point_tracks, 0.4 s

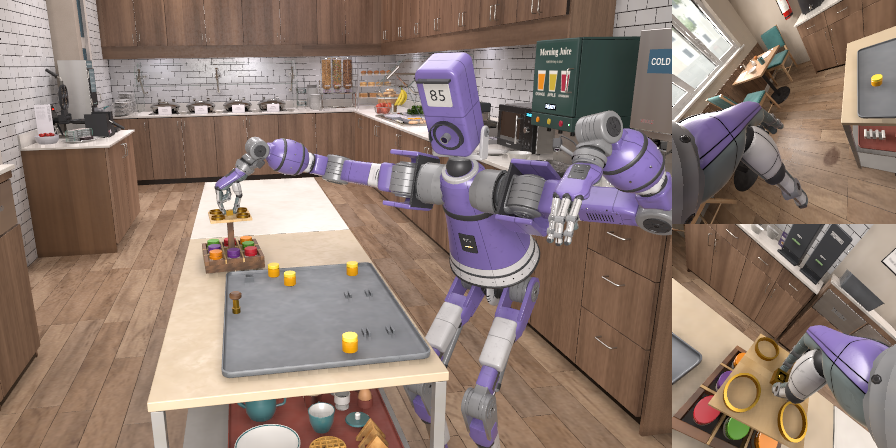R -351 -46 1887, 1 96 27, -96 8 -26, 8, tips 16 30 124, 16 61 126, 7 45 62, -10 43 56. L 462 14 1165, 2 96 27, 65 -21 73, 96, tips 15 12 123, 21 -106 124, 4 -106 125, -13 -107 122. Base. Camera 632, -2 -96 -27
0: (225.7, 173.0, 1.855)
1: (232.2, 208.8, 1.891)
2: (223.5, 209.4, 1.884)
3: (0.016, 0.030, 0.124)
4: (0.016, 0.061, 0.126)
5: (0.007, 0.045, 0.062)
6: (-0.010, 0.043, 0.056)
10: (568.9, 171.5, 1.133)
11: (573.3, 223.9, 1.207)
12: (552.7, 236.6, 1.122)
13: (0.015, 0.012, 0.123)
14: (0.021, -0.106, 0.124)
15: (0.004, -0.106, 0.125)
16: (-0.013, -0.107, 0.122)
base: (0.000, 0.000, 0.000)

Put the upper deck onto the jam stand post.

0: (226.0, 177.1, 1.858)
1: (231.2, 212.8, 1.893)
2: (225.1, 213.3, 1.887)
3: (0.017, 0.042, 0.120)
4: (0.018, 0.048, 0.122)
10: (568.9, 171.4, 1.133)
11: (573.3, 223.8, 1.207)
12: (552.8, 236.5, 1.123)
